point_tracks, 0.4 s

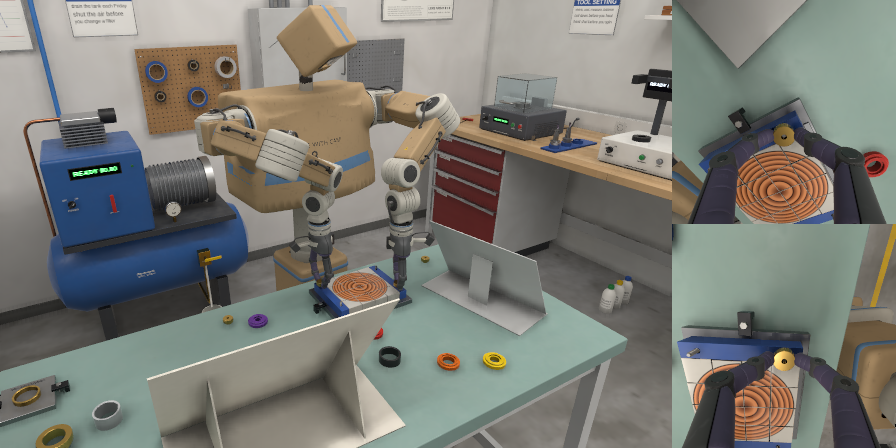R -41 153 1289, 1 91 41, -49 -35 79, 20, tips 0 -18 146, 0 18 146. L 170 155 1279, 1 91 42, 5 41 -91, 20, tips 0 19 145, 0 -18 146. Base. Camera 728, -1 -91 -41
0: (318.9, 239.8, 1.239)
1: (323.6, 282.5, 1.273)
2: (316.6, 275.9, 1.304)
3: (0.000, -0.018, 0.146)
4: (0.000, 0.018, 0.146)
10: (399.6, 240.6, 1.229)
11: (399.0, 284.2, 1.260)
12: (396.4, 276.4, 1.297)
13: (0.000, 0.019, 0.145)
14: (0.000, -0.018, 0.146)
base: (0.000, 0.000, 0.000)

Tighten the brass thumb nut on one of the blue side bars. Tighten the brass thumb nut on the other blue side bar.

0: (319.1, 239.5, 1.240)
1: (318.1, 281.1, 1.279)
2: (322.3, 276.7, 1.300)
3: (0.000, -0.007, 0.142)
4: (0.000, 0.003, 0.141)
10: (399.3, 240.2, 1.228)
11: (394.1, 281.5, 1.270)
12: (400.8, 278.4, 1.285)
13: (0.000, 0.008, 0.142)
14: (0.000, -0.002, 0.140)
